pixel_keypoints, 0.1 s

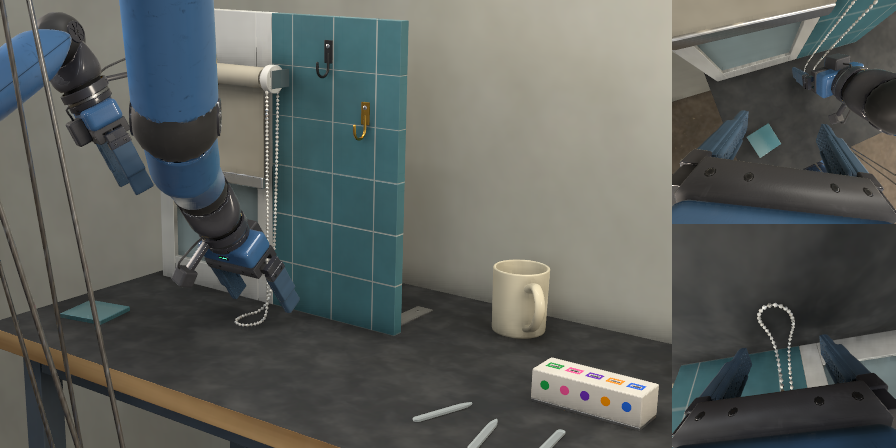R -108 103 1655, 34 68 65, -79 -16 59, 94. L -295 -65 1624, 41 86 31, 39 14 -91, 94. Camera 545, 1 -97 -25

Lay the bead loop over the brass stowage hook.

R396521502448609509410594495 L258322500
